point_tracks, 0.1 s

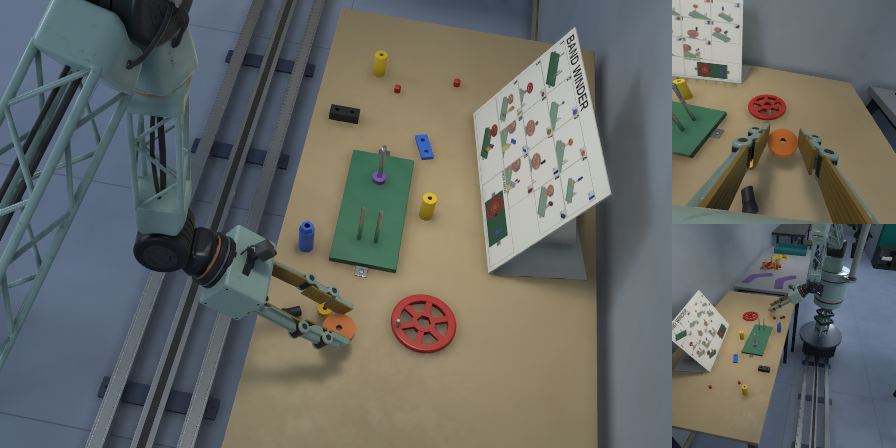R -2 168 1440, 77 44 46, -10 80 -60, 56. Base. Camera 1331, 7 -59 -80
0: (278.0, 292.4, 1.386)
1: (336.3, 301.9, 1.463)
2: (331.6, 340.1, 1.418)
base: (0.000, 0.000, 0.000)

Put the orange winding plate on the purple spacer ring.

0: (285.7, 263.8, 1.385)
1: (342.0, 272.4, 1.465)
2: (341.6, 305.2, 1.426)
base: (0.000, 0.000, 0.001)
